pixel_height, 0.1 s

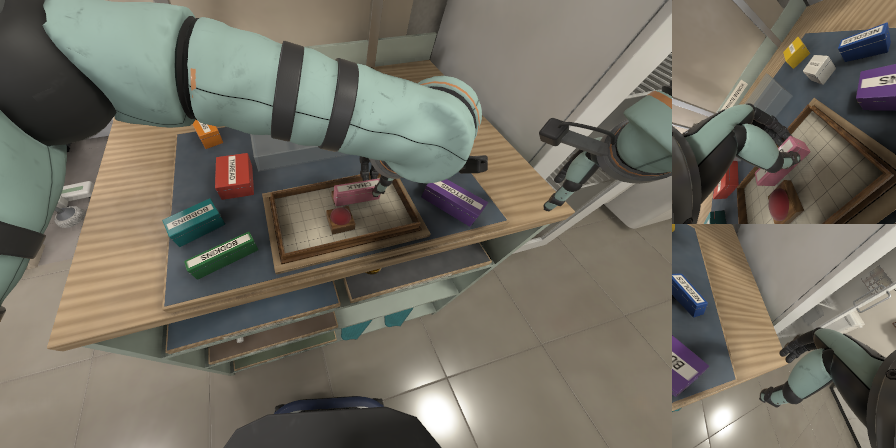R 333 290 253, 0 100 0, 66 0 75, 52, tips 12 7 105, 18 72 105, 3 72 105. L 69 327 295, -5 100 -1, 23 0 -97, 14, tips 12 -25 104, 17 -52 105, 3 -52 105. Base. Head -3 39. Camera 402, 1 84 55, 100 -2 0

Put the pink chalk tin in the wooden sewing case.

R558190112500500500501t500500500i500500500m500500500 L373186070500500500486t500486496i501507498m500507497 B500500500
